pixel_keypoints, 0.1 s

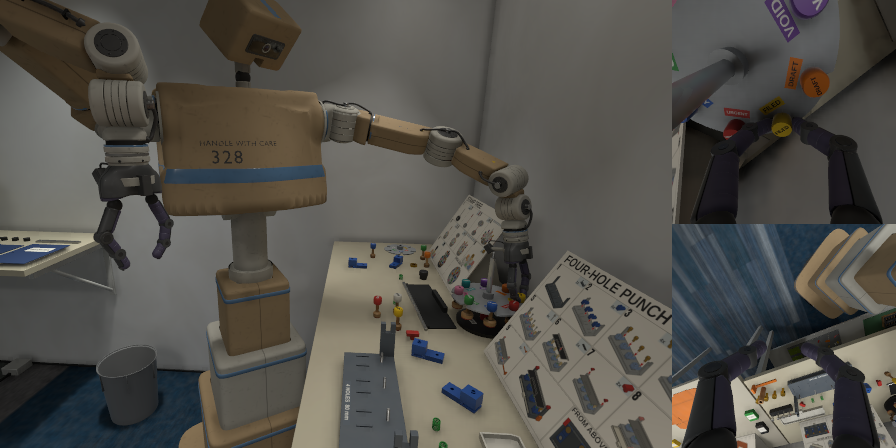R -320 51 578, -1 97 25, 48 -21 85, 40, tips 0 -29 146, 0 28 147. L 489 189 933, 13 99 10, 75 -16 64, 18, tips 0 15 146, 0 -19 146. Base. Camera 1291, 1 -97 -26

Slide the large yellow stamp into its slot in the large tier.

R296436499286554495323537502i500500500 L676540500682604495678607505t500487495i500519493 B500500500
